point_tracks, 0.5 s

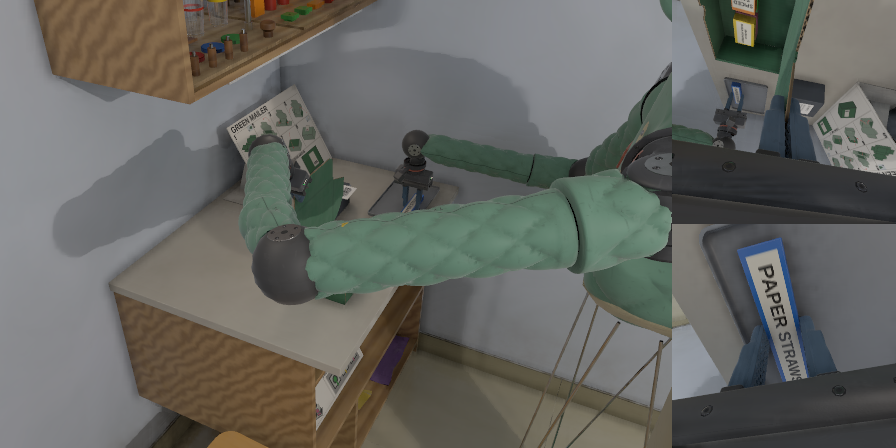R 242 -65 1961, 0 84 55, -89 -25 38, 31. L -94 -69 1526, 26 40 88, -89 -26 38, 2. Base. Camera 1048, 1 -84 -55
0: (413.3, 169.4, 1.896)
1: (418.0, 204.6, 1.951)
2: (403.2, 200.8, 1.970)
10: (281.1, 172.5, 1.420)
11: (293.3, 194.4, 1.530)
12: (301.1, 196.5, 1.521)
base: (0.000, 0.000, 0.000)

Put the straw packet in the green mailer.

0: (410.8, 158.1, 1.842)
1: (413.8, 194.2, 1.901)
2: (400.4, 190.5, 1.917)
10: (281.1, 172.7, 1.421)
11: (293.7, 194.6, 1.530)
12: (300.8, 196.6, 1.522)
